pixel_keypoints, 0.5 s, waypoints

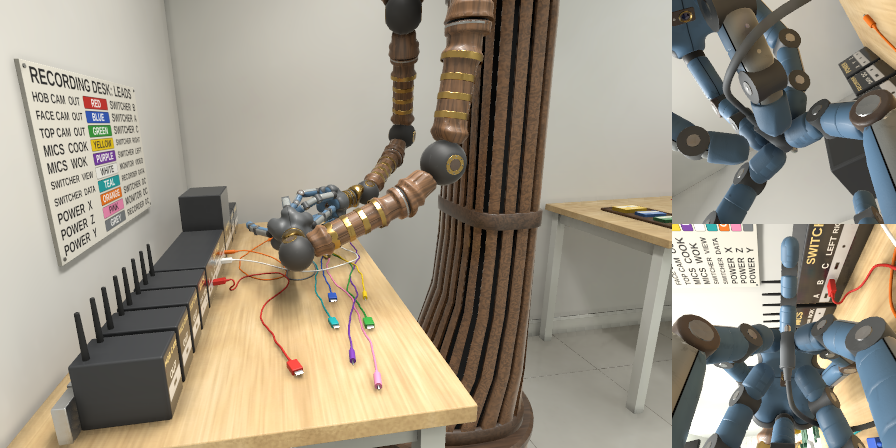R -112 -24 1174, -76 29 -58, 53 79 -30, 34, tips 0 -26 179, 26 0 179, 0 28 179, -25 0 179. L -137 -19 1173, -17 -31 94, 15 93 33, 7, tips 0 14 163, 128 0 172, 0 -12 160, -116 0 177. Base. Camera 436, -3 -97 -25

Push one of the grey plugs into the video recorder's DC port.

R495469504461476503468493506t500500500i500500500m500498500r499500501 L455508500454493499452485502t500494496i502500499m500508494r499500500 B500500500
